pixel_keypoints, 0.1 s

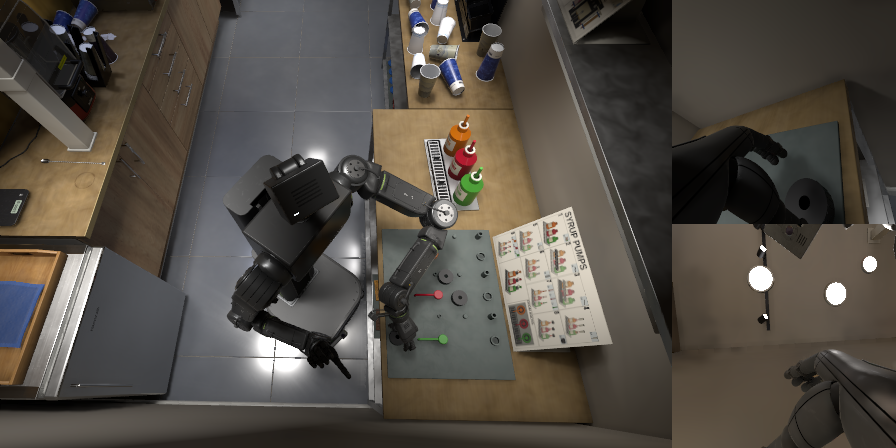R 6 342 837, 54 32 -78, -46 -66 -59, 81, tips 13 -10 103, 18 89 104, 3 90 105, -11 90 102, -24 88 86. L 207 370 1152, -6 46 89, -58 -74 34, 76, tips 12 5 105, 20 -83 106, 5 -84 106, -9 -34 55, -18 -33 50. Base. Camera 1275, -1 -42 -91

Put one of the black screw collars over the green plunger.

R477668500511724500492697500t500500500i500500500m500500500r500500500l500500500 L569656508553650506570682509m500499500r500500500l501500500 B500500500
